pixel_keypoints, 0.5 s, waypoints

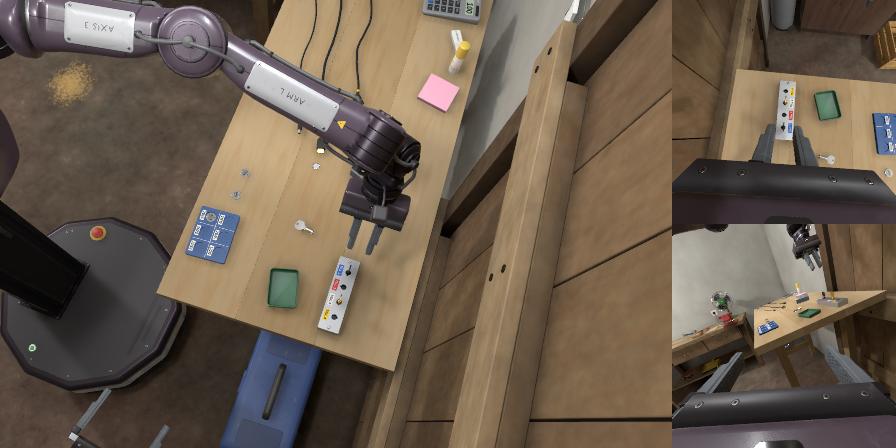R -354 334 985, 49 -77 42, 80 58 14, 110. L 46 37 1021, -23 73 64, -95 -31 2, 24. Camera 1129, 8 -33 -94

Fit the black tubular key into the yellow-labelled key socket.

R263867546276753545335810544 L538469546510535542531546543
